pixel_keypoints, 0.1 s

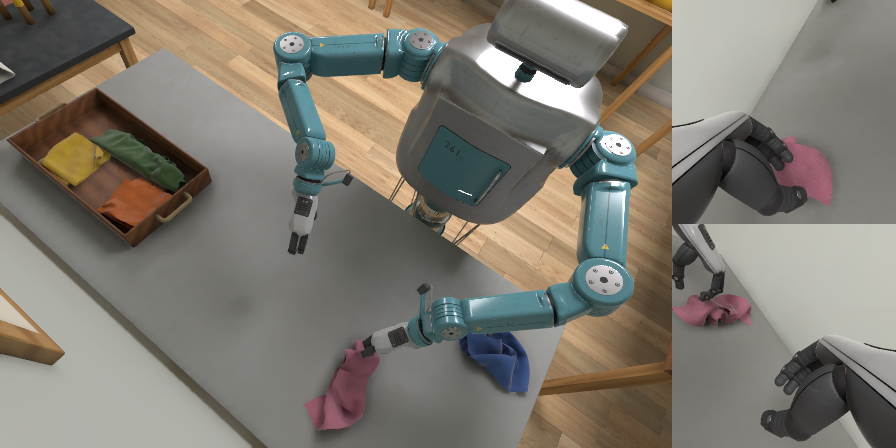R -84 42 895, -15 57 81, -24 78 -58, 32, tips 15 23 124, 21 71 125, 4 71 125. L 106 299 901, -12 47 87, 94 -23 26, 32, tips 15 -24 125, 21 -71 126, 4 -70 125. Base. Camera 1792, 12 -47 -87

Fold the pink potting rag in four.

R469481500468510502462539498t500500500i500500500m500500500 L552666510548676508532685510t500500500i500501500m500500500 B500500500
